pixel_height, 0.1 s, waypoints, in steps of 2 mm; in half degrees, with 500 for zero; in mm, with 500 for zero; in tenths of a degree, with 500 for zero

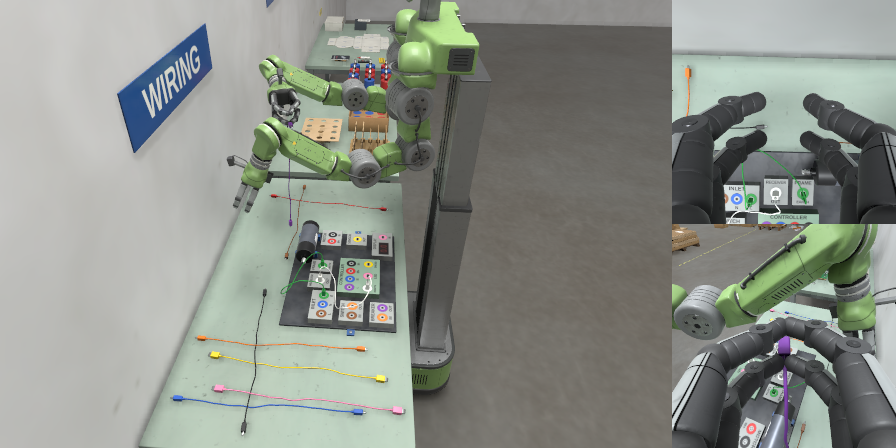R -149 612 1413, 28 31 -91, -96 0 -30, 0, tips 18 -3 145, 18 6 146, -18 8 147, -18 -8 146. L -282 802 1208, -41 91 3, 8 0 100, 29, tips 18 23 147, 18 -23 147, -18 -23 147, -18 23 147. Base. Camera 1925, 0 59 81, 100 0 0

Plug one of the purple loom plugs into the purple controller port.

R288116656500500500500t500536470i500450450m500449450r500551451 L243201561500500499500t500500500i500500500m500500500r500500500 B500500500
